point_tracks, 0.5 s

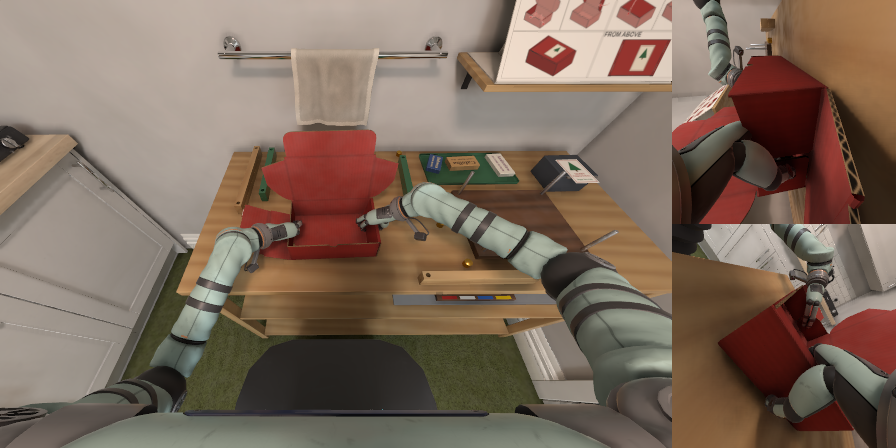R 105 14 682, -8 39 92, -100 -8 -5, 23, tips 14 24 103, 17 56 104, 4 62 104. L -129 6 674, 4 -22 98, -98 20 8, 0, tips 9 -33 103, 18 -41 104, 4 -44 106. Base. Head 0 50. Camera 583, 0 -58 -82
0: (380.0, 210.1, 0.572)
1: (376.5, 228.1, 0.684)
2: (362.5, 227.0, 0.681)
3: (0.014, 0.024, 0.103)
4: (0.017, 0.056, 0.104)
5: (0.004, 0.062, 0.104)
10: (281.4, 235.8, 0.557)
11: (288.9, 225.6, 0.675)
12: (295.3, 224.2, 0.673)
13: (0.009, -0.033, 0.103)
14: (0.018, -0.041, 0.104)
15: (0.004, -0.044, 0.106)
base: (0.000, 0.000, 0.000)
head: (0.001, 0.872)

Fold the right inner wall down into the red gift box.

0: (382.2, 210.0, 0.574)
1: (373.6, 227.6, 0.684)
2: (367.0, 227.0, 0.683)
3: (0.015, 0.040, 0.099)
4: (0.018, 0.041, 0.101)
5: (0.004, 0.050, 0.103)
10: (281.9, 236.7, 0.561)
11: (289.1, 225.7, 0.679)
12: (295.4, 224.4, 0.677)
13: (0.018, -0.066, 0.083)
14: (0.015, -0.020, 0.091)
15: (0.004, -0.028, 0.097)
